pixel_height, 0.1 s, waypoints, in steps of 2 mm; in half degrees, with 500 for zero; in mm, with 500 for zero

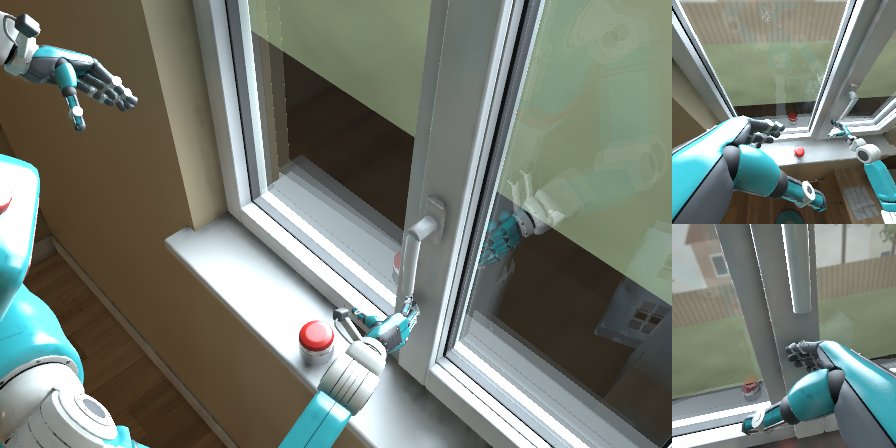R 69 817 565, -16 42 89, 97 -10 23, 63, tips 10 -8 81, 14 74 80, 3 70 82, -8 70 80, -18 68 68. L -251 478 586, 55 67 -50, -46 -26 -85, 63, tips 10 8 81, 14 -69 82, 3 -70 83, -8 -70 80, -19 -69 68. Camera 2308, 0 75 66, 100 0 0

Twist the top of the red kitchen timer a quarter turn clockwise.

R366301742486474480500t500499500i500496501m500500500r500500500l500501500 L104111915500500500500
